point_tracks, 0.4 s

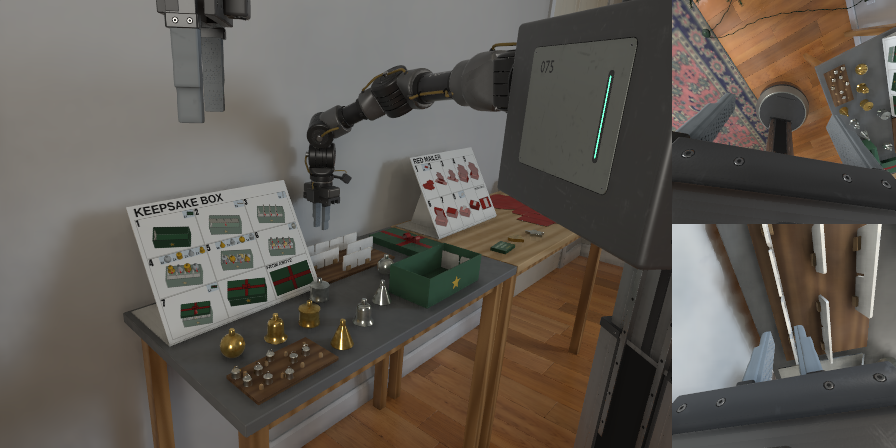R -45 1 1393, -3 95 31, 69 24 -68, 25. L -126 -115 447, -3 95 31, -8 -31 95, 110. Base. Camera 546, 3 -95 -31
0: (320.7, 184.1, 1.355)
1: (315.0, 221.4, 1.408)
2: (325.1, 225.1, 1.377)
10: (195.8, -37.7, 0.410)
11: (214.2, 98.8, 0.508)
12: (188.9, 107.9, 0.385)
base: (0.000, 0.000, 0.000)

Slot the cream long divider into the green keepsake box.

0: (321.8, 199.1, 1.368)
1: (316.1, 235.5, 1.421)
2: (326.2, 239.5, 1.390)
10: (195.3, -37.7, 0.409)
11: (213.8, 99.1, 0.507)
12: (188.3, 108.4, 0.384)
